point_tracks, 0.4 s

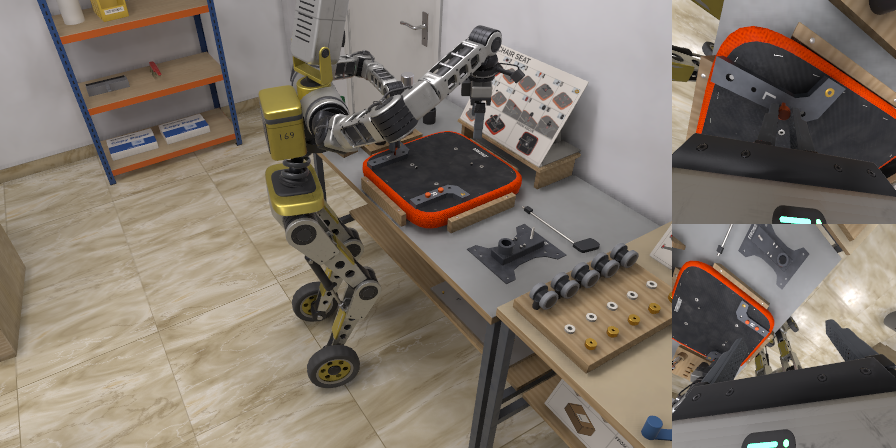R 358 -260 1391, 7 78 62, -16 63 -76, 110. L 208 -276 1936, 7 77 63, 72 -48 50, 16. Base. Camera 1127, -7 -78 -62
0: (480.3, 76.4, 1.316)
1: (475.0, 109.0, 1.441)
2: (476.8, 133.8, 1.342)
10: (393.6, 114.5, 1.861)
11: (397.2, 142.9, 1.945)
12: (390.4, 147.1, 1.927)
base: (0.000, 0.000, 0.000)

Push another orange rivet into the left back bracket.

10: (393.8, 120.0, 1.874)
11: (395.8, 148.9, 1.954)
12: (392.0, 151.2, 1.944)
